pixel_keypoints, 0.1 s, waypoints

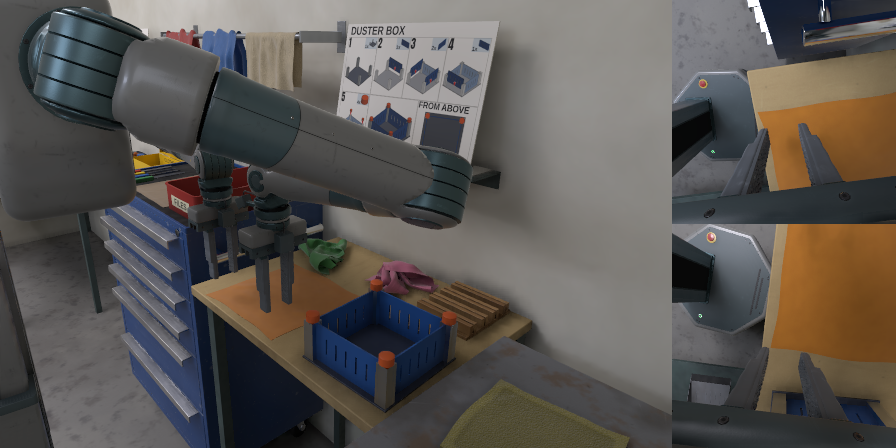R -121 156 991, -1 94 35, 75 -23 62, 41. L -265 108 1158, 0 94 35, 74 -24 63, 40. Base. Camera 1428, 1 -93 -36

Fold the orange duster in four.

R437556524427642525451626523 L380511503396575503373586504 B500500500
